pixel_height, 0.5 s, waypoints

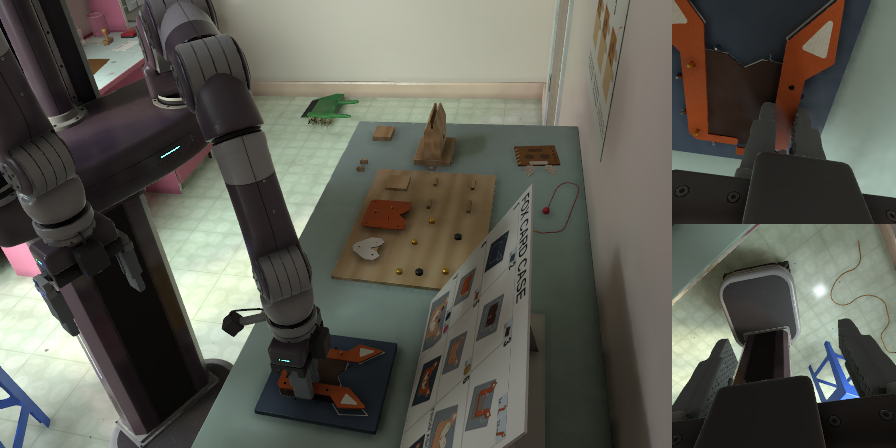R -382 525 588, 0 100 0, -66 0 -76, 94. L -124 709 573, 0 100 0, -27 0 -96, 18. Base. Camera 746, -6 59 81, 99 11 0

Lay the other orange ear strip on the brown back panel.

R103301221500500500500 L307387026500500500492 B500500500
